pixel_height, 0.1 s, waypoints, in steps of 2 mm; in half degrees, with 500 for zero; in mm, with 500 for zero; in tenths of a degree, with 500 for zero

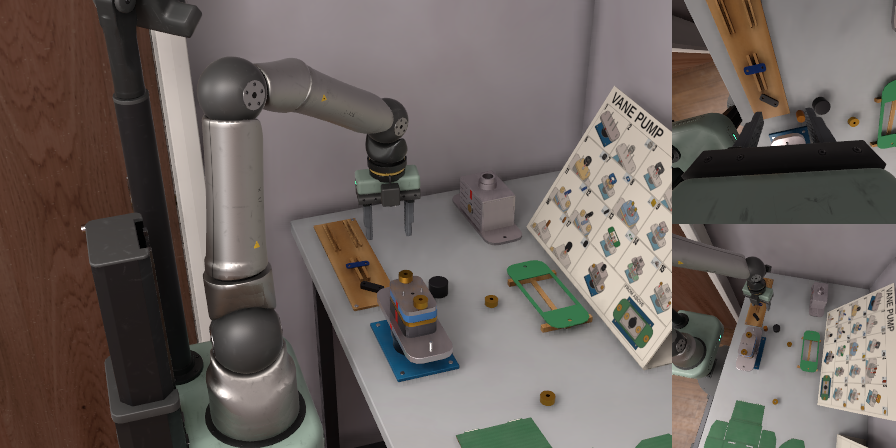R 49 1007 1545, 0 100 0, 99 0 10, 60. Base. Camera 1993, -3 54 84, 100 5 0

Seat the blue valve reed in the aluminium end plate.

R363233478500496500500 B500499500
